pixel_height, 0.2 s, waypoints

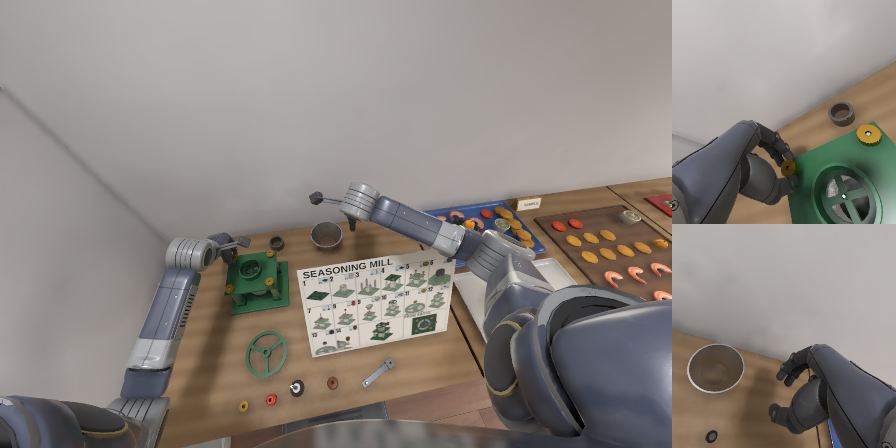R 55 539 431, 0 100 0, 20 0 98, 32, tips 15 23 124, 24 70 125, 6 70 126, -10 40 66, -21 39 59. L -328 623 354, 1 100 -1, 31 -1 -95, 17, tips 15 -30 125, 24 -62 126, 6 -62 125, -10 -40 59, -21 -40 54. Base. Camera 761, 0 79 62, 100 0 0

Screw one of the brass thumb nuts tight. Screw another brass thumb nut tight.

R353221223500500500499t500500500i500500500m500500500r500500500l500500500 L231257138500549500485t501483494i498510497m500506498r500499498l500500499 B500500500
